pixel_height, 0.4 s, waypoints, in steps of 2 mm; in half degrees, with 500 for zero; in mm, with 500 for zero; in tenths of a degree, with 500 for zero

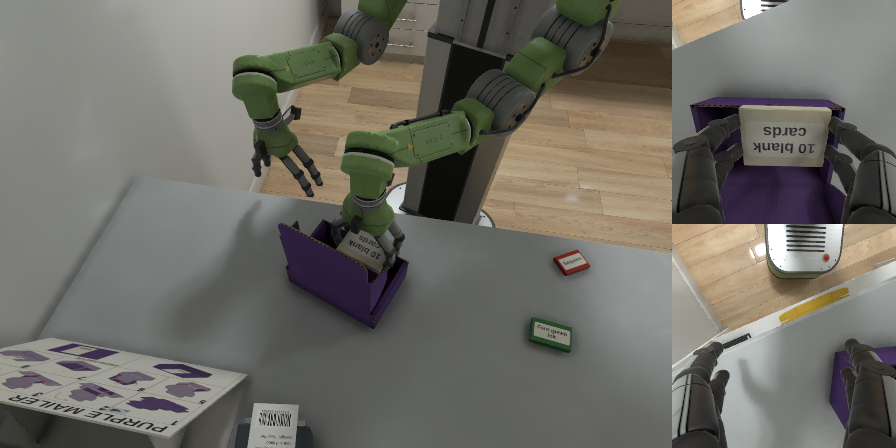R -137 749 656, 12 99 -7, 84 -14 -53, 126, tips 19 -75 146, 18 76 146, -18 76 146, -18 -75 146. L 36 742 465, 1 100 0, 85 -1 -53, 94, tips 18 55 147, 18 -54 148, -18 -54 147, -18 55 148. Base. Camera 1643, -3 82 57, 100 3 0

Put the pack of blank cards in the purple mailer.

R286176447t500500500i500500500m500500500 L349266418500500501485t500488501i500519500m500519500r500481501 B500500500
